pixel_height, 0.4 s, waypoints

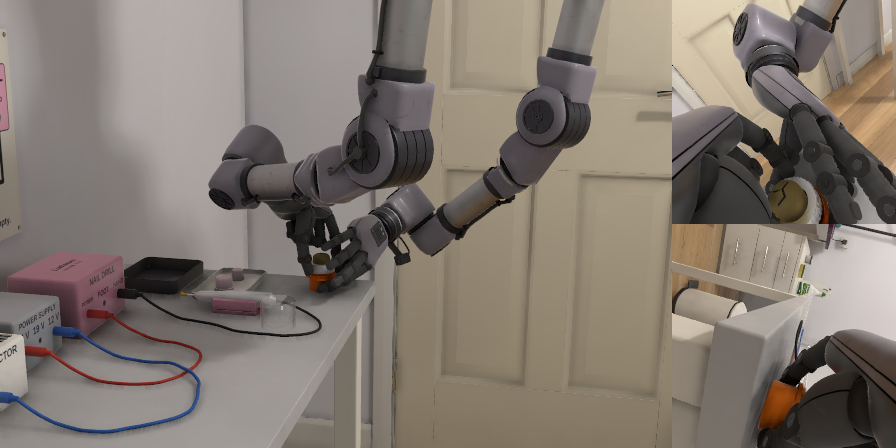R -27 438 1466, -90 41 -15, 14 -4 -99, 68, tips 20 36 125, 24 86 126, 5 153 102, -20 145 97, -43 116 92. L -24 410 1455, 17 98 -11, -53 0 -85, 31, tips 13 -14 124, 23 -77 125, 5 -44 63, -12 -43 56, -28 -40 51. Base. Camera 455, 0 23 97, 100 0 0

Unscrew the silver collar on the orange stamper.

R318276017500500500485t502519494i498480498m500499501r500500500l500501499 L322261045500591499501t501500500i500499500m500501509r500502509l500502507 B500500500
